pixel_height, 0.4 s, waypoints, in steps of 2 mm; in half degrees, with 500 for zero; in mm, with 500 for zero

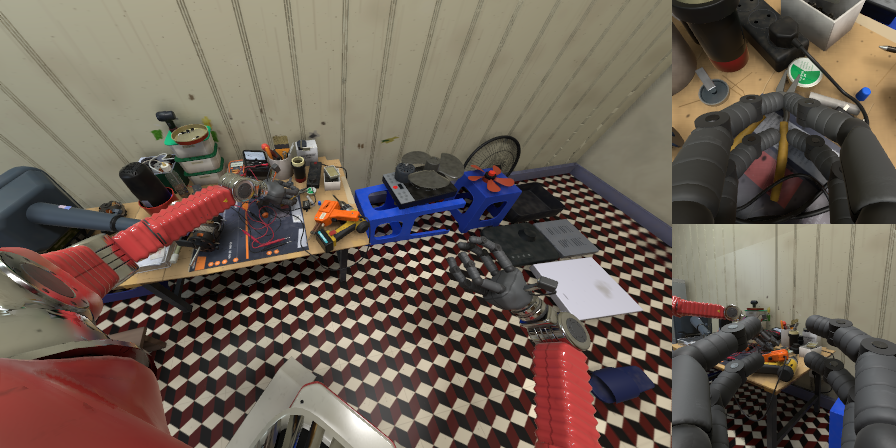R 289 431 270, -71 -30 63, 67 -3 74, 36, tips 18 -26 147, 18 26 147, -18 26 147, -18 -27 147. L -158 570 610, 51 64 58, 75 0 -66, 0, tips 18 5 146, 18 -7 146, -18 -10 147, -18 10 147. Camera 956, 0 77 63, 100 0 0

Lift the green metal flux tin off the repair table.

R463251263500500500501i500500500m500500500r500500500 L289195193500500500500t500497498i500504499m500506498r500494498
